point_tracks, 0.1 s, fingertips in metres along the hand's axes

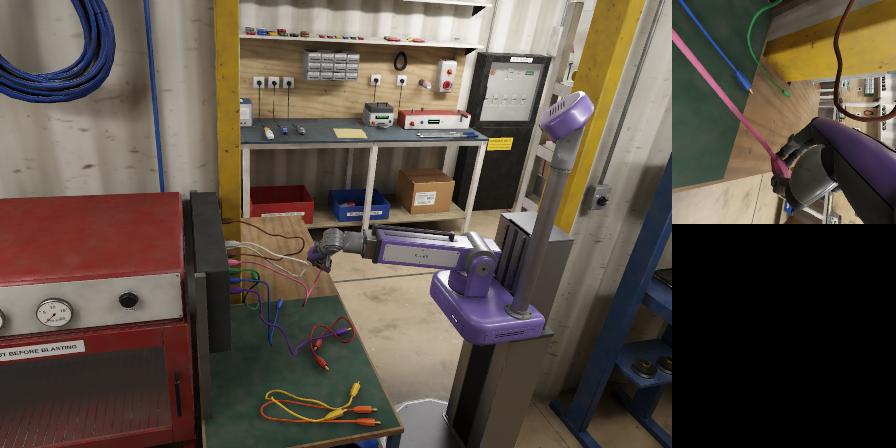R -44 155 1866, 35 48 81, -90 -9 44, 15, tips 13 33 122, 24 63 123, 7 63 123, -8 28 65, -16 31 57. Base. Camera 1157, 8 -89 -45
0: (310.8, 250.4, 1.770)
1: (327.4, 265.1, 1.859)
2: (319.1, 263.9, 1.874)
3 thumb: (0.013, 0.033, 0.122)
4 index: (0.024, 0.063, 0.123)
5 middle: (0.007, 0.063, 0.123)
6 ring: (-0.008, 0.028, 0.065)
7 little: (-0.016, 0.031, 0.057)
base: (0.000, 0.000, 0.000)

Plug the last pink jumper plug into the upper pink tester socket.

0: (313.4, 241.0, 1.726)
1: (328.1, 253.0, 1.825)
2: (322.9, 253.4, 1.832)
3 thumb: (0.017, 0.061, 0.108)
4 index: (0.022, 0.049, 0.119)
5 middle: (0.006, 0.048, 0.116)
6 ring: (-0.008, 0.028, 0.063)
7 little: (-0.017, 0.030, 0.058)
